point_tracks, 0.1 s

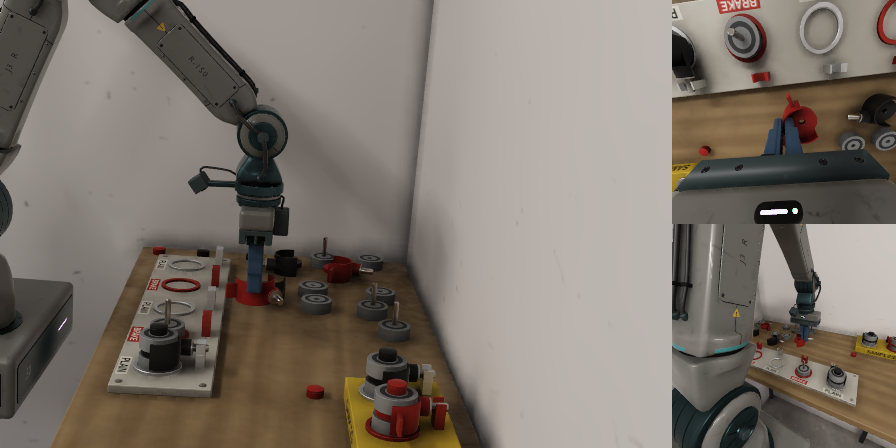R -119 86 1494, -7 97 25, -3 -25 97, 4. Camera 543, 8 -97 -24
0: (257.4, 202.1, 1.464)
1: (253.1, 284.4, 1.482)
2: (253.8, 279.4, 1.505)

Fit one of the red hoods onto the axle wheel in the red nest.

0: (244.5, 198.4, 1.450)
1: (242.2, 281.2, 1.470)
2: (238.6, 276.9, 1.489)
